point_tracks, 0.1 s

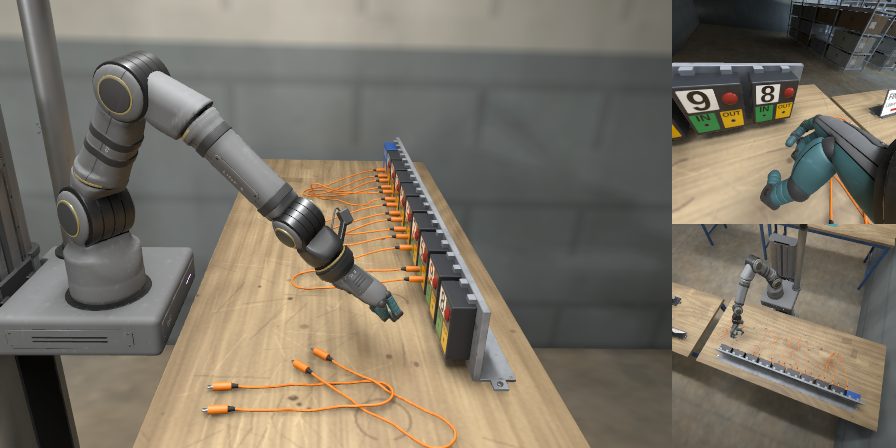R 72 145 907, 23 58 78, 72 44 -54, 25, tips 14 13 90, 13 65 92, 5 37 63. Base. Camera 1422, 3 -92 -40
0: (364.2, 272.5, 0.814)
1: (367.6, 301.6, 0.920)
2: (387.9, 315.4, 0.895)
3: (0.014, 0.013, 0.090)
4: (0.013, 0.065, 0.092)
5: (0.005, 0.037, 0.063)
base: (0.000, 0.000, 0.000)

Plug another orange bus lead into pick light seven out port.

0: (373.0, 276.5, 0.802)
1: (360.7, 306.1, 0.907)
2: (385.7, 315.5, 0.895)
